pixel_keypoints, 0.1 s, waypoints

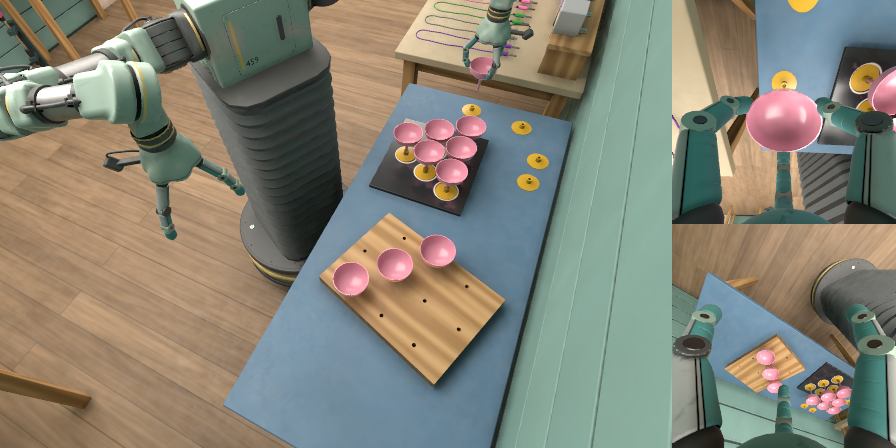R -261 -50 728, 8 54 84, 36 -80 48, 142, tips 0 -82 147, 71 41 147, -71 41 147. L 449 -479 1188, 7 54 84, 13 83 -54, 76, tips 0 46 146, 41 -22 146, -39 -23 146. Base. Camera 952, -8 -54 -84

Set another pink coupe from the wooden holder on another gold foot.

R331392500335511500381411500 L656212510650279513641256506t500487497i482509496m516510496 B500500500
